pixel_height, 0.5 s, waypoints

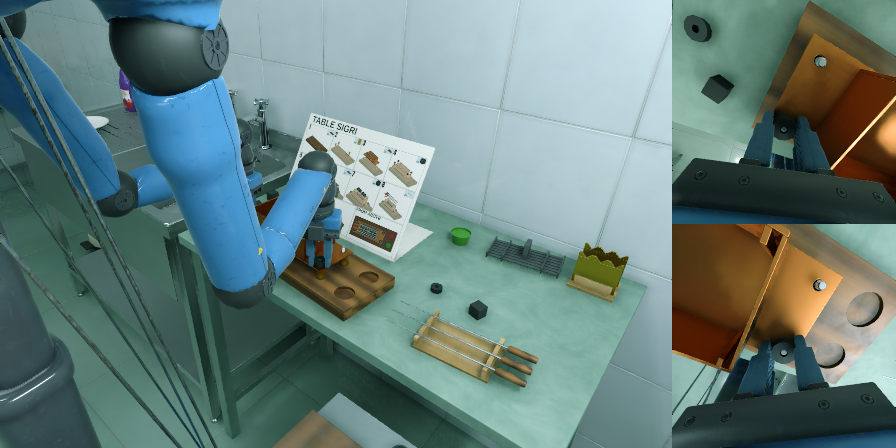R -38 623 887, 0 100 0, 99 0 -14, 26. L -238 623 1091, 0 100 0, 87 0 -49, 26. Base. Camera 704, 0 51 86, 100 0 0

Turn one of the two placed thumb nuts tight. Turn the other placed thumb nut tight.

R319258082500501500515 L245214082500501500510 B501500500
